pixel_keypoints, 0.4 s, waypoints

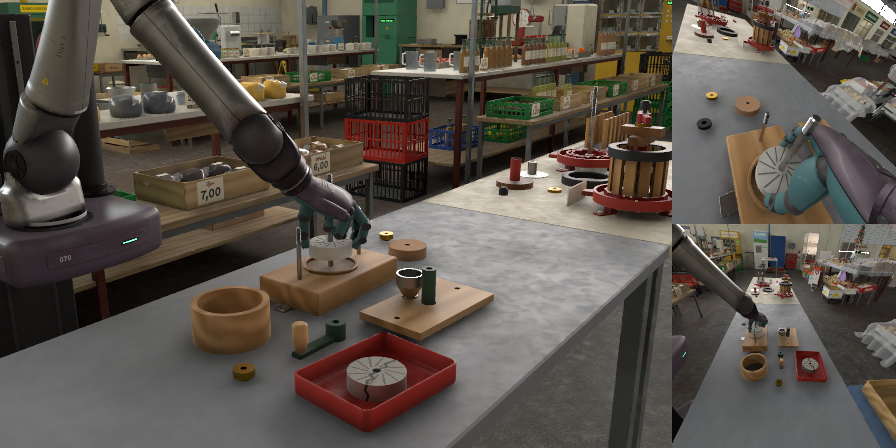R -10 27 1180, -1 82 57, 99 -5 9, 68, tips 15 5 124, 24 88 126, 6 89 125, -10 43 56, -22 42 51. Base. Camera 446, -1 -96 -28

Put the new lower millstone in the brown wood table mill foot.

R494454506473543506515540505t501517500i499492500m500492499r500499500l500500500 B500500500
